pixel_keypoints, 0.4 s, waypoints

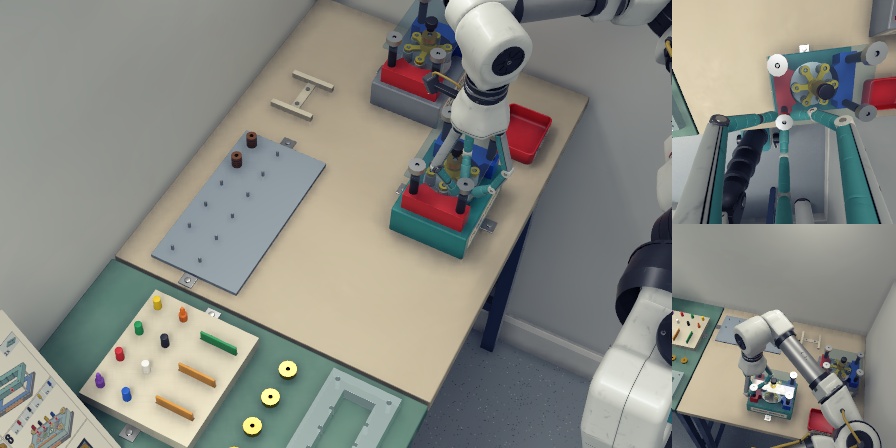R 195 -58 1680, -4 61 80, 89 -33 30, 21, tips 0 -17 198, 15 8 198, -14 8 199. Base. Camera 1439, 4 -60 -80

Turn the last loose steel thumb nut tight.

R639360500620435506635447494t500512496i485492494m515491494 B500500500
